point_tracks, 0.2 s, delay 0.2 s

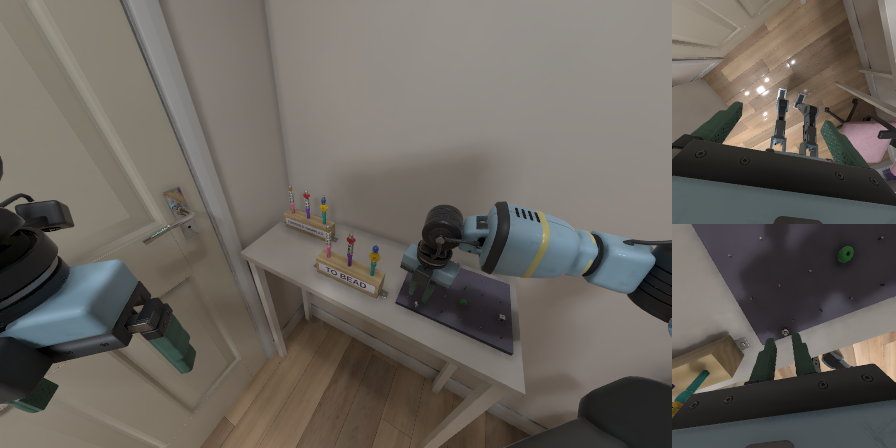R 210 173 564, 0 80 60, 77 38 -51, 23. L -211 144 213, 0 80 60, 97 -15 20, 110. Base. Camera 1340, 0 -80 -60
0: (430.4, 258.0, 0.493)
1: (410.3, 287.3, 0.575)
2: (426.6, 296.4, 0.553)
10: (1.7, 297.8, 0.142)
11: (188.8, 355.3, 0.226)
12: (28.4, 395.2, 0.200)
base: (0.000, 0.000, 0.000)

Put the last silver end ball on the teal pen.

0: (430.1, 261.9, 0.498)
1: (410.2, 290.4, 0.581)
2: (426.3, 299.6, 0.559)
10: (1.8, 297.7, 0.142)
11: (188.6, 355.3, 0.227)
12: (28.4, 395.1, 0.200)
